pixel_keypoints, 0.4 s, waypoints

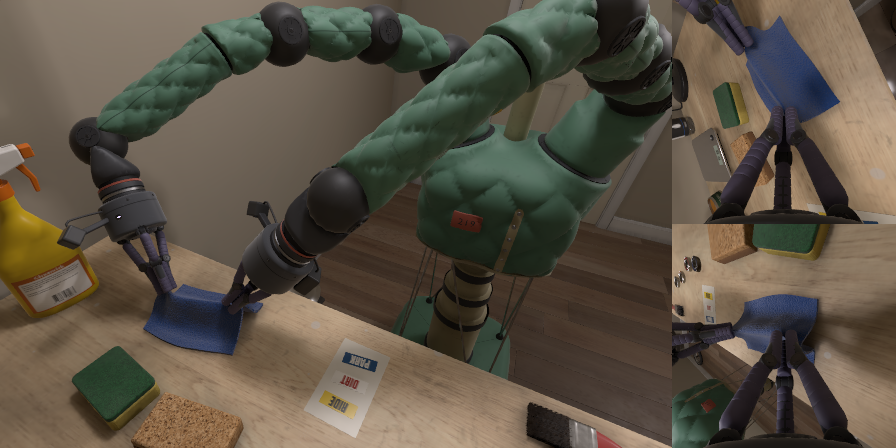R -271 97 563, 39 92 5, -92 40 -2, 6. L -154 117 535, -65 60 48, 42 -24 87, 5. Camera 1352, 1 -81 -59

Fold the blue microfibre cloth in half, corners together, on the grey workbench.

R280472432323577433304590433 L432537423390603430380611435
